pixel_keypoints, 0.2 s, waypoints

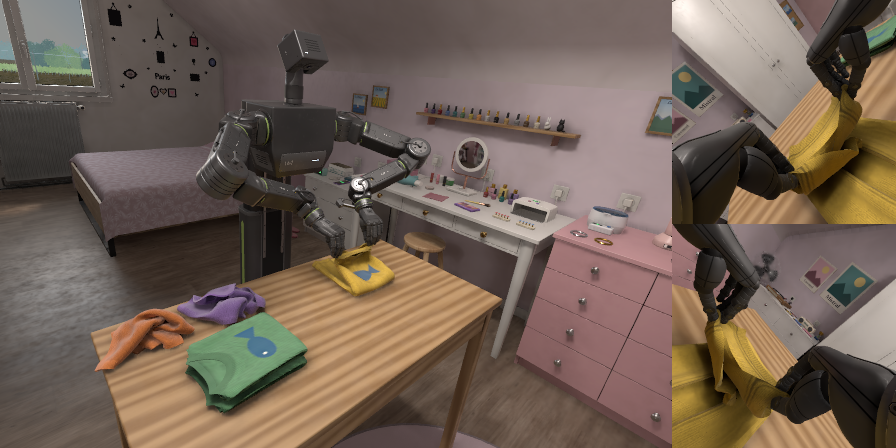R 7 89 1093, 17 96 24, 86 -2 -51, 0, tips 12 31 104, 18 41 105, 2 39 106, -10 37 101, -24 40 92. L 108 63 1181, 3 99 12, -37 -10 92, 0, tips 11 -29 105, 14 -41 105, 4 -40 105, -10 -38 102, -23 -40 92. Base. Camera 1387, 8 -92 -37

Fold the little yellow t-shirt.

R491493519492547522498548522t502514495i499489495m502494497r500501501l500500500 L525479520524531520527532520t503482493i502511496m500505498r500500500l500500500 B500500500
